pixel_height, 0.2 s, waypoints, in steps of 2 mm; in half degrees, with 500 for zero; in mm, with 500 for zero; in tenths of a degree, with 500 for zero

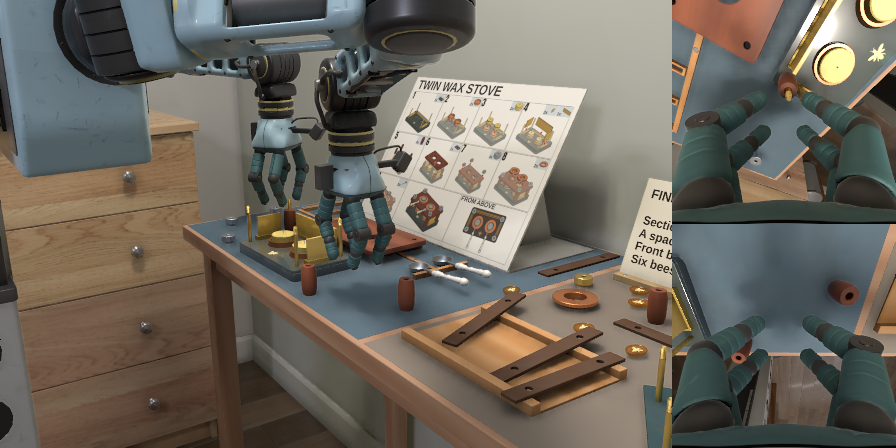R 16 289 890, 0 100 -1, 53 -1 -85, 33, tips 19 -25 131, 19 25 131, -19 24 131, -19 -24 131. L -104 274 1174, 0 100 0, -46 0 -89, 30, tips 19 23 131, 19 -23 131, -19 -21 130, -19 21 131. Base. Camera 1179, -1 27 96, 100 3 0

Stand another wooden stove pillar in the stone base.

R351251444500504501501t500500500i500501500m500500500r500500500 L281179463500493500555t500533501i500466501m500465501r500535501 B500500500
